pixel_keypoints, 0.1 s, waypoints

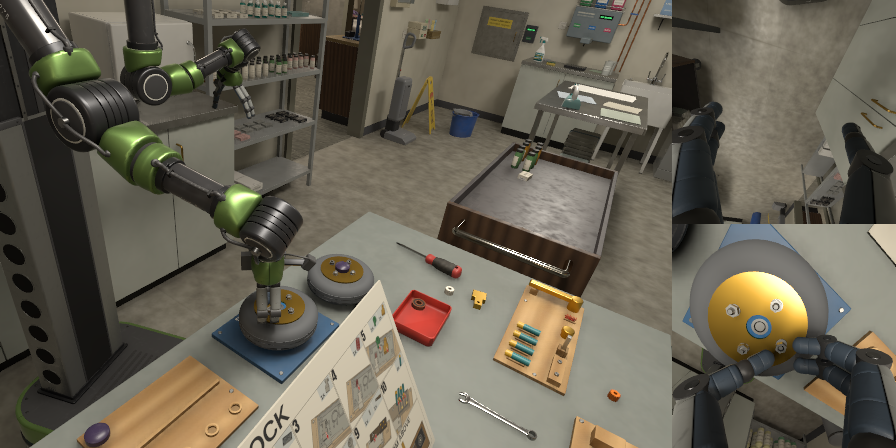R -132 165 818, -9 87 49, 20 49 -85, 18, tips 0 -18 129, 12 17 131, -12 16 130. L -361 -401 1503, -5 79 61, -91 -29 29, 126, tips 0 75 145, 12 -74 147, -12 -74 147. Base. Camera 648, 12 -86 -50

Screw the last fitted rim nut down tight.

R431550497425621493440637503t500500501i500499500m500500500 L393276500379321500414334500 B500500500
